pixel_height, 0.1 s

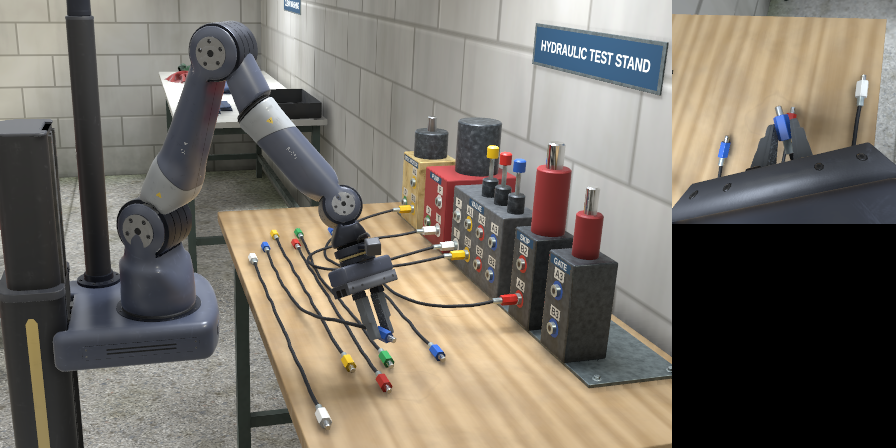R 87 593 1260, 32 87 -38, -76 1 -64, 20. Base. Camera 694, 1 30 95, 100 -2 0

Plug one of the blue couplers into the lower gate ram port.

R398324106500481500480 B500500500
